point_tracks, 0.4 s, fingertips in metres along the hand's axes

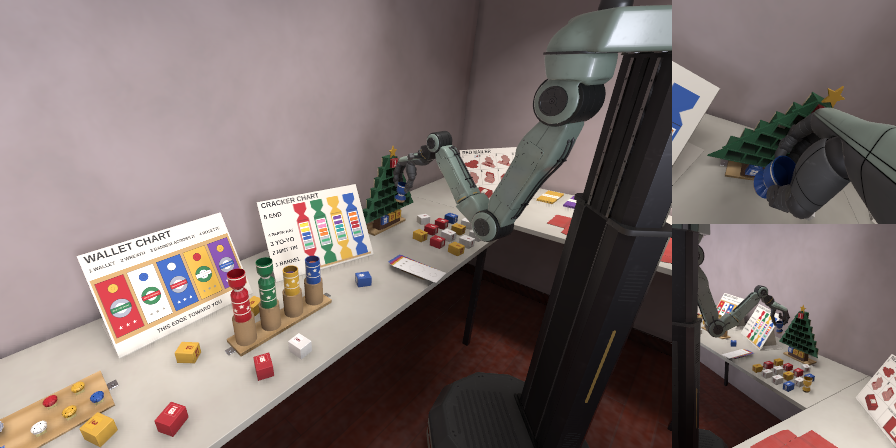R 276 -160 1447, -12 84 52, -36 -53 77, 37, tips 19 26 148, 31 82 150, 8 83 149, -14 51 68. Base. Camera 727, -2 -91 -42
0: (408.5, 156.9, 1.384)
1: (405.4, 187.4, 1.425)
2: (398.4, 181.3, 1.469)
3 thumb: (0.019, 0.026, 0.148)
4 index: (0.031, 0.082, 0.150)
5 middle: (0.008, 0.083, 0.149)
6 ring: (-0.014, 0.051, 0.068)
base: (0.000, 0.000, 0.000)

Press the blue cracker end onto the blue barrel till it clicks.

0: (398.2, 156.8, 1.307)
1: (393.1, 188.1, 1.354)
2: (386.3, 183.2, 1.383)
3 thumb: (0.022, 0.052, 0.141)
4 index: (0.029, 0.068, 0.146)
5 middle: (0.007, 0.072, 0.145)
